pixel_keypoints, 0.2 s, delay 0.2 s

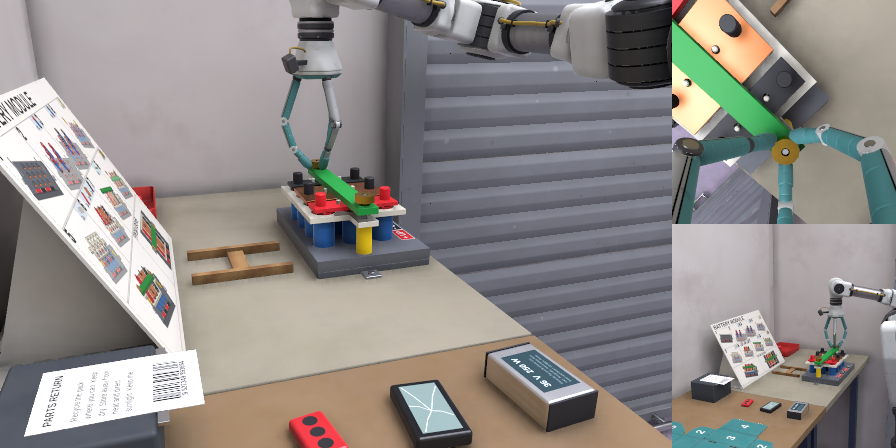R -31 -109 998, 1 95 32, -53 -27 81, 20, tips 0 -14 198, 15 4 199, -16 11 199. Base. Camera 320, -1 -95 -31

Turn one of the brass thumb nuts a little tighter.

R481301500486407506478403496t500499500i500500500m499500500 B500500500
